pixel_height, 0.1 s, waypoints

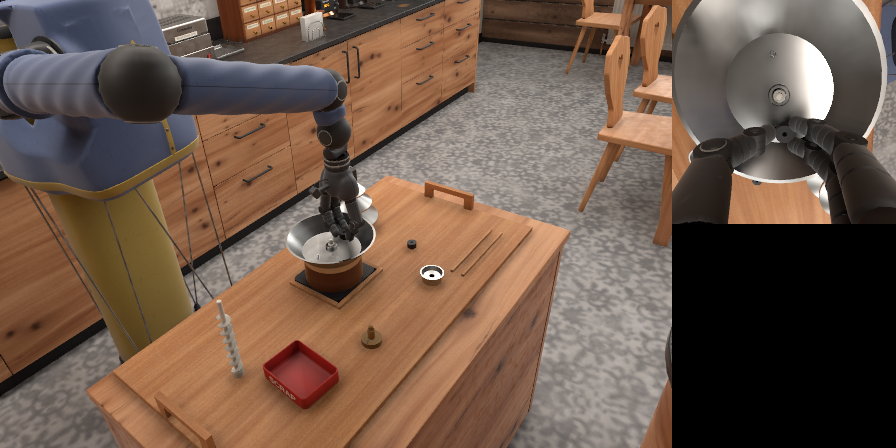R -39 729 1072, 1 100 0, -62 1 79, 15, tips 0 -22 177, 15 16 178, -15 15 178. Base. Camera 863, -4 55 83, 100 8 0

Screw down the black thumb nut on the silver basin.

R342227138499423500507t500497500i500503500m500504500 B500500500
